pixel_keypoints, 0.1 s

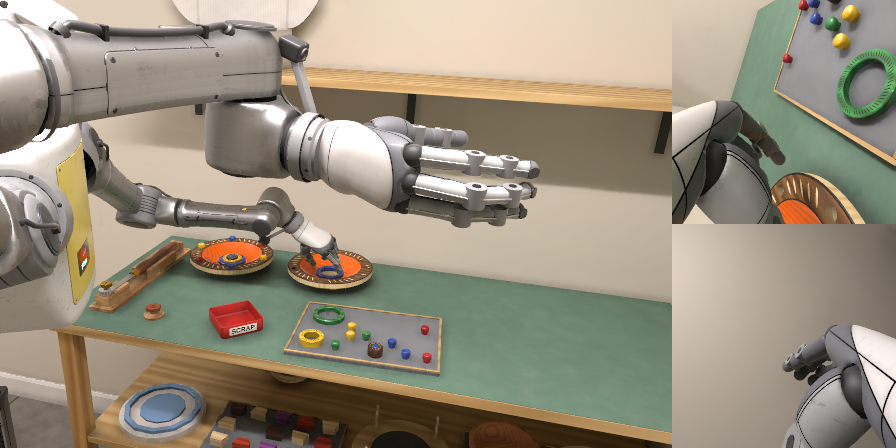R 135 -64 516, 97 -5 25, 24 46 -86, 104, tips 9 -10 133, 25 112 135, 7 113 135, -11 113 131. L -30 117 1573, 23 67 71, -88 -17 44, 44, tips 12 -10 134, 17 -92 135, 7 -47 79, -11 -44 71. Base. Camera 749, 4 -94 -34

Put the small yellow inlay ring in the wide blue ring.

R521397500 L472529468475570470496580461t500503500i500497500m500500500r500501501 B500500500
